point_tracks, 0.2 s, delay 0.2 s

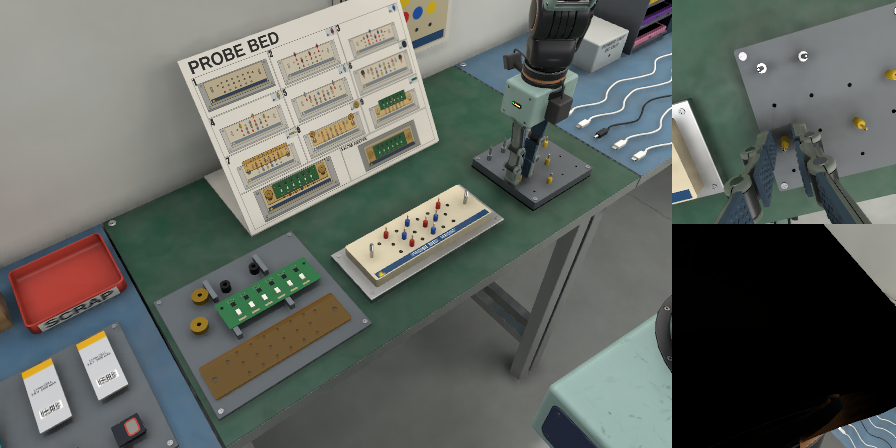R 320 -96 960, 5 69 72, 83 -44 35, 20. Base. Camera 690, -5 -69 -72
0: (533.3, 110.1, 0.873)
1: (510.9, 172.4, 0.953)
2: (527.0, 163.3, 0.967)
base: (0.000, 0.000, 0.000)

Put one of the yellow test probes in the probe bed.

0: (533.5, 110.0, 0.873)
1: (514.9, 170.0, 0.956)
2: (523.3, 165.3, 0.963)
